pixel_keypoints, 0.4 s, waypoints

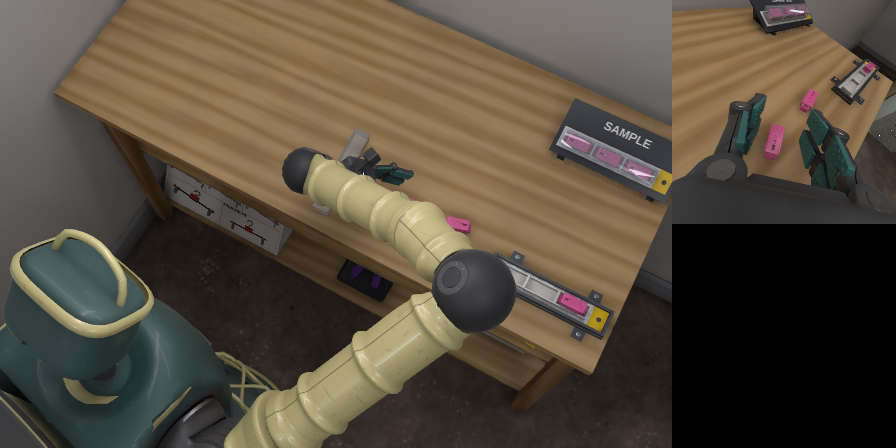R 132 -63 1626, 82 15 56, 9 92 -38, 56. Camera 1567, -3 -37 -93

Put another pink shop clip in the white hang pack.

R513431504559424503563475503
